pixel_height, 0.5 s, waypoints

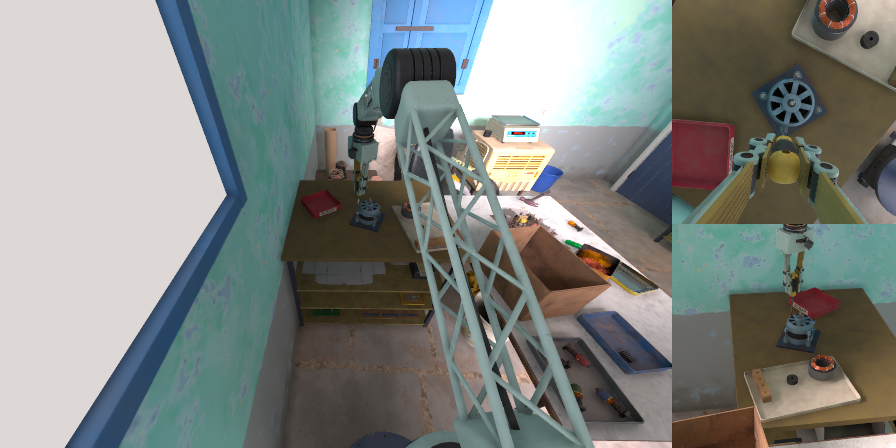R 113 617 970, 0 100 0, 46 0 -89, 29. Base. Camera 837, 0 66 75, 100 0 0

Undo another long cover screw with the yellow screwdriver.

R358187220500449500471 B500500500
